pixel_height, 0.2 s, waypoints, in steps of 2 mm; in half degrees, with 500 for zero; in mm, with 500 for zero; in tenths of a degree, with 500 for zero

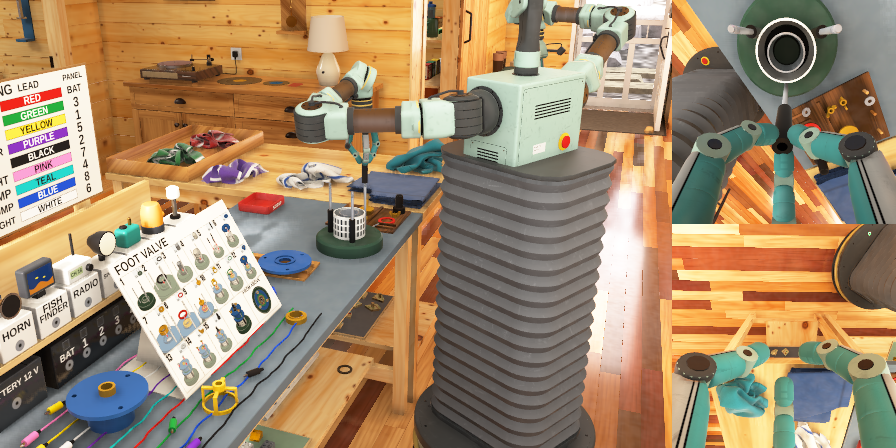R 660 431 2402, 0 100 0, -78 0 -62, 30, tips 0 -23 146, 20 12 147, -20 12 147. L 75 566 1965, 4 100 -1, -92 4 38, 11, tips 0 12 145, 12 -7 145, -13 -7 145. Base. Camera 1601, 0 36 93, 100 1 0

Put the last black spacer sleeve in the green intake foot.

R530083585500500500501t500500500i499499501m500499501 L363160516500500500489t500487493i481508489m519510489 B500500500
